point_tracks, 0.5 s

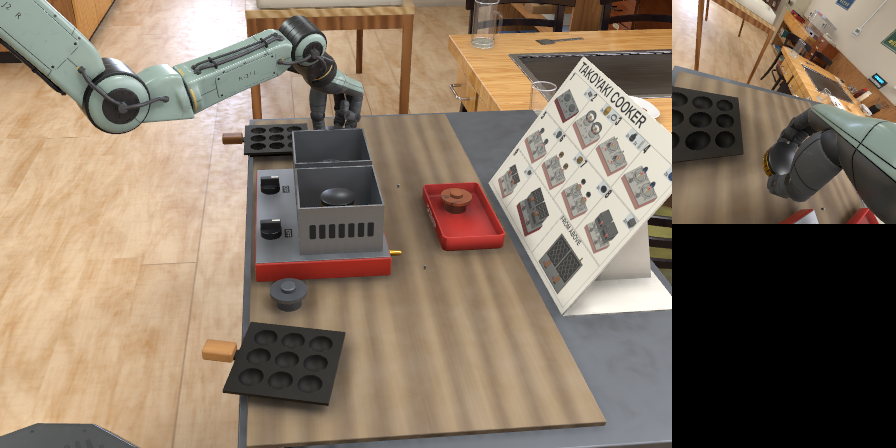R -6 -185 1490, 0 85 53, 57 -43 70, 48, tips 19 22 149, 31 89 150, 8 89 150, -13 51 67. Camera 719, 0 -85 -53
0: (331.9, 76.9, 1.427)
1: (322.3, 138.6, 1.467)
2: (341.4, 127.0, 1.514)
3: (0.019, 0.022, 0.149)
4: (0.031, 0.089, 0.150)
5: (0.008, 0.089, 0.150)
6: (-0.013, 0.051, 0.067)

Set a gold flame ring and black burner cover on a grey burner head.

0: (331.4, 52.1, 1.367)
1: (323.5, 115.9, 1.412)
2: (339.2, 107.0, 1.449)
3: (0.022, 0.054, 0.140)
4: (0.029, 0.073, 0.147)
5: (0.008, 0.074, 0.145)
6: (-0.013, 0.050, 0.068)
